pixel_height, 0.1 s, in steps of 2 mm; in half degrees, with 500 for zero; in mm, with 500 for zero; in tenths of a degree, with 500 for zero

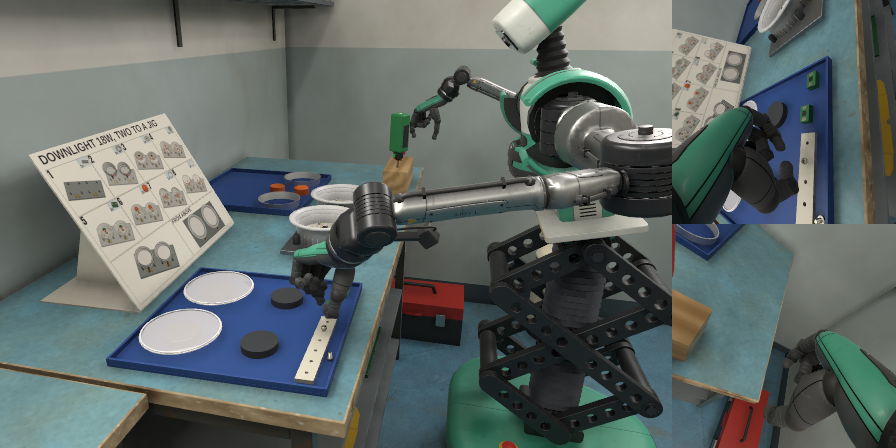R 293 330 1676, 0 100 1, -92 -1 40, 35, tips 15 13 125, 15 81 125, 6 43 74, -10 40 66, -22 39 59. L -23 402 671, -24 97 -6, 36 3 -93, 5, tips 18 -32 106, 18 -62 108, 6 -43 74, -9 -40 66, -21 -39 59. Base. Camera 1229, 0 36 93, 100 0 0

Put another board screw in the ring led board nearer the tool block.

R423134449500500500501t501499500i501499500m500500500r500501499l500500500 L320310413504495484499t500501500i500500500m500500500r500500500l500500500 B500500500
